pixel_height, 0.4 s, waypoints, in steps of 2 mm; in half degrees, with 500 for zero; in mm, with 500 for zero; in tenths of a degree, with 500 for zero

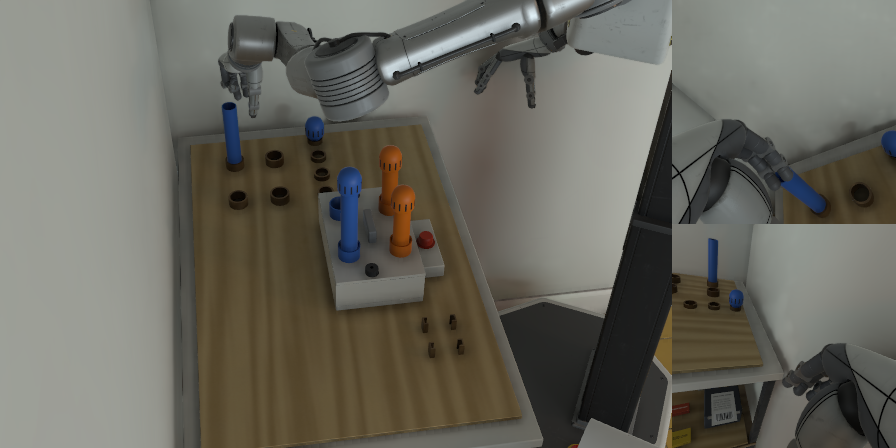R 369 1179 1704, -17 94 -28, -87 -1 49, 104, tips 9 -10 133, 25 112 135, 7 113 135, -11 113 131. L -182 1050 1505, 1 100 0, 42 -1 -91, 51, tips 13 -17 134, 25 -85 135, 7 -84 135, -11 -43 71. Base. Camera 2079, -1 68 74, 100 1 0

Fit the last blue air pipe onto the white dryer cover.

R504095450500500500500t500500500i500500500m500500500r500500500 L227094499500498502499t500500500i500500500m500500499r500499500 B500500500
